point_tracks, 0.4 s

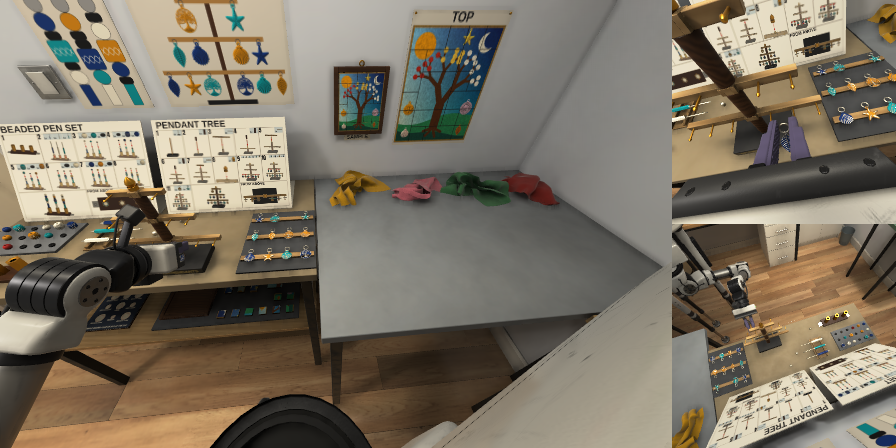R -353 51 499, -7 -12 99, 100 -6 7, 14. Base. Camera 483, 0 -75 -66
0: (132.1, 261.6, 0.380)
1: (168.5, 246.3, 0.498)
2: (184.5, 245.3, 0.500)
base: (0.000, 0.000, 0.000)

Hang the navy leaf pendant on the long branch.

0: (81.8, 290.2, 0.392)
1: (128.6, 255.4, 0.502)
2: (138.0, 254.8, 0.504)
